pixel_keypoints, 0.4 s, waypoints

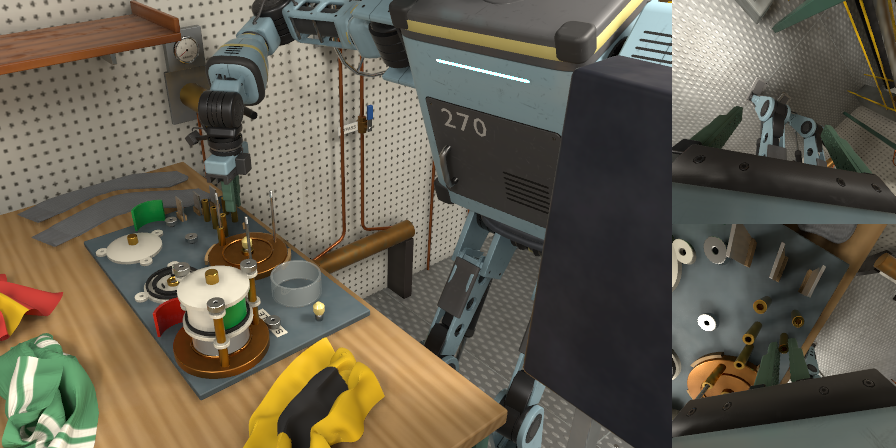R -217 -43 1327, 3 86 51, 27 -49 83, 14. L 389 254 1082, -24 75 62, -88 -43 18, 110. Base. Camera 1487, -3 -86 -51

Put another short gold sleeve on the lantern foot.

R389383495394465498399456494 L758651500 B500500500
